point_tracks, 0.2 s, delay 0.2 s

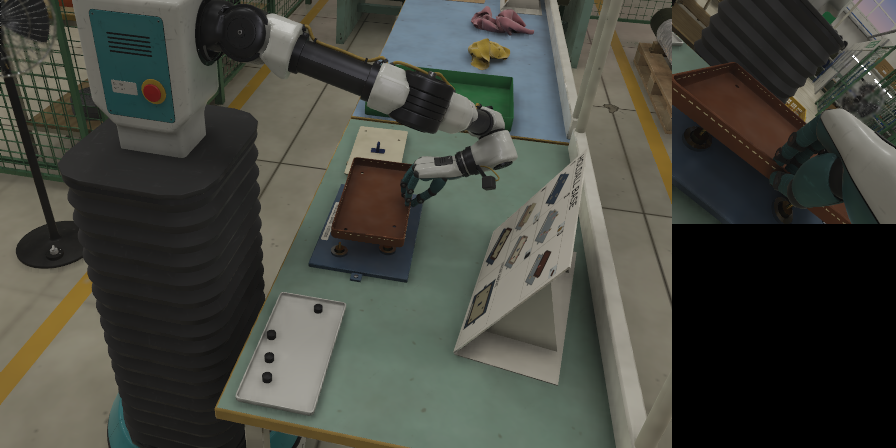R 175 -54 1446, -42 69 59, -90 -36 -22, 0, tips 16 41 124, 22 54 126, 4 53 125, -12 52 122, -28 49 109. Base. Camera 1687, 3 -81 -58
0: (437.6, 161.0, 1.374)
1: (414.5, 201.3, 1.448)
2: (406.9, 198.0, 1.444)
3: (0.016, 0.041, 0.124)
4: (0.022, 0.054, 0.126)
5: (0.004, 0.053, 0.125)
6: (-0.012, 0.052, 0.122)
7: (-0.028, 0.049, 0.109)
base: (0.000, 0.000, 0.000)

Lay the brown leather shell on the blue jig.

0: (435.0, 164.5, 1.365)
1: (411.2, 205.5, 1.436)
2: (403.6, 202.4, 1.431)
3: (0.013, 0.072, 0.109)
4: (0.019, 0.029, 0.112)
5: (0.005, 0.045, 0.121)
6: (-0.012, 0.047, 0.119)
7: (-0.027, 0.048, 0.109)
base: (0.000, 0.000, 0.001)
